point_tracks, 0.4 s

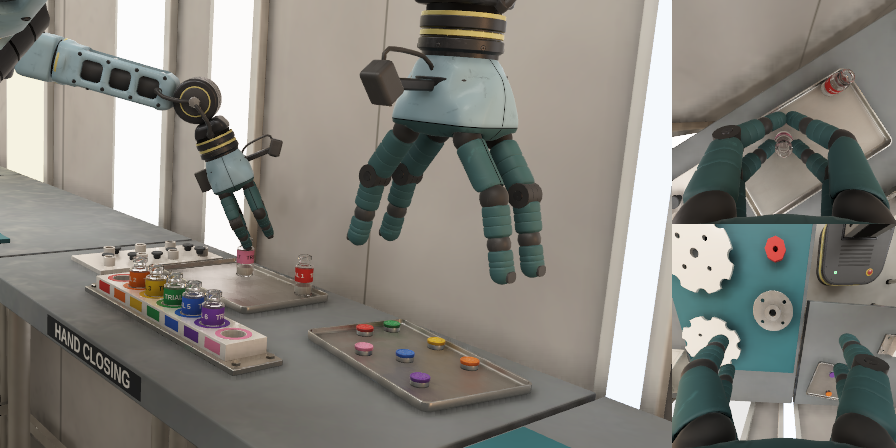R 77 13 610, -7 98 18, -70 -18 69, 112, tips 19 -66 131, 19 66 131, -19 66 131, -19 -66 131. L -122 16 1280, 37 90 22, 12 19 -97, 0, tips 19 9 128, 19 -5 127, -19 -15 131, -19 15 131. Base. Camera 332, 7 -98 -18
0: (456.7, 74.8, 0.588)
1: (517.4, 260.2, 0.564)
2: (374.3, 224.9, 0.655)
3: (0.019, -0.066, 0.131)
4: (0.019, 0.066, 0.131)
5: (-0.019, 0.066, 0.131)
6: (-0.019, -0.066, 0.131)
10: (224.2, 161.5, 1.253)
11: (255.8, 234.7, 1.270)
12: (255.4, 232.1, 1.289)
13: (0.019, 0.009, 0.128)
14: (0.019, -0.005, 0.127)
15: (-0.019, -0.015, 0.131)
16: (-0.019, 0.015, 0.131)
base: (0.000, 0.000, 0.000)

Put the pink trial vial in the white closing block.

0: (456.1, 74.5, 0.588)
1: (517.1, 259.8, 0.564)
2: (374.0, 224.8, 0.655)
10: (222.4, 133.5, 1.177)
11: (255.9, 211.9, 1.193)
12: (255.9, 209.5, 1.212)
13: (0.019, 0.008, 0.127)
14: (0.019, -0.004, 0.126)
15: (-0.019, -0.003, 0.126)
16: (-0.019, 0.003, 0.126)
